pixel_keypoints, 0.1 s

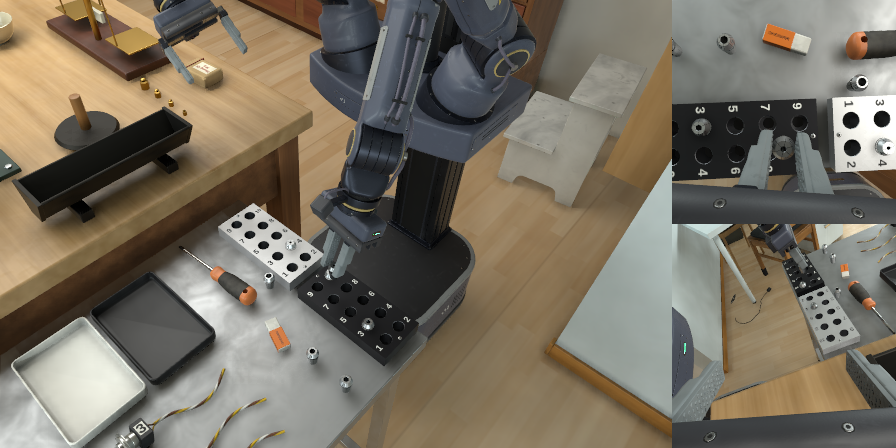R -230 -310 1004, 57 82 2, -79 56 -25, 110. L -4 68 890, -28 80 54, -65 -57 51, 20. Camera 787, 3 -69 -73

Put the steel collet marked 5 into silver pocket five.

R343179500408232500350281500 L490451523465526523476544525
